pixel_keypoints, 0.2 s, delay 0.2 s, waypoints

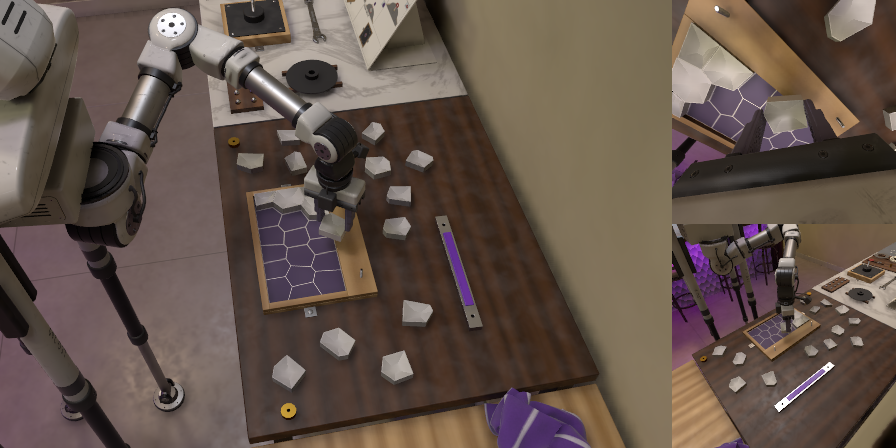R -3 -9 1372, 0 63 78, 91 32 -26, 52. Base. Camera 1154, 0 -62 -78

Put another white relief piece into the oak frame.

R480422527467482517496477535 B500500500
